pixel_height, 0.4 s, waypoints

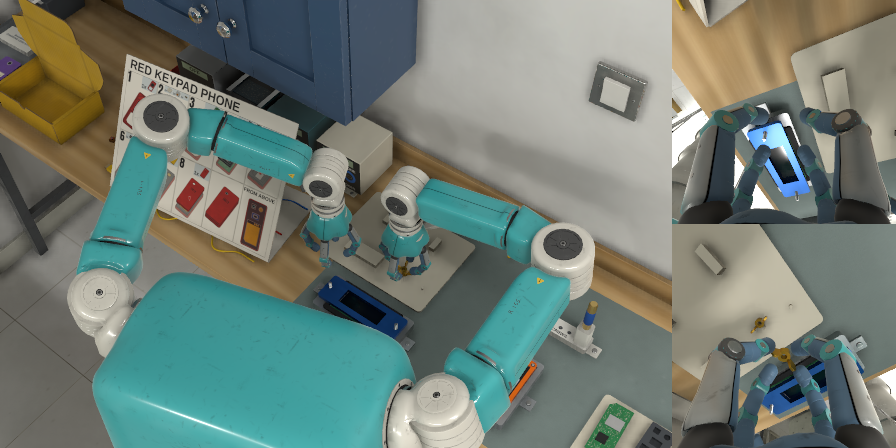R 71 1340 976, 0 100 1, -53 1 -85, 31, tips 0 -21 123, 18 0 122, 0 23 124, -19 0 122. L -67 1333 1014, 0 100 0, 24 0 97, 45, tips 0 30 123, 29 0 123, 0 -29 123, -29 0 123. Base. Camera 1426, -3 78 63, 100 4 0

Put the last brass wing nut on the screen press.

R397300085499400499485t500503499i500500500m500496499r500500500 L364239081500443499501t500501500i500500500m500500500r500500501 B500500500
